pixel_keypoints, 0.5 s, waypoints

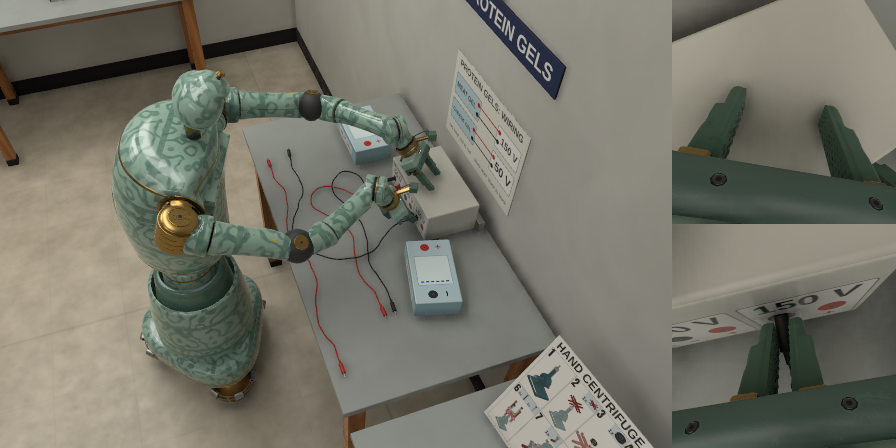R 232 -22 1911, 58 37 73, 31 72 -62, 10. L 298 -138 1909, 62 66 42, -36 71 -60, 60. Base. Camera 1495, -1 -65 -76

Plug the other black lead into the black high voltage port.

R554466501571481504577497499 L574394505592450505600421507 B500500500
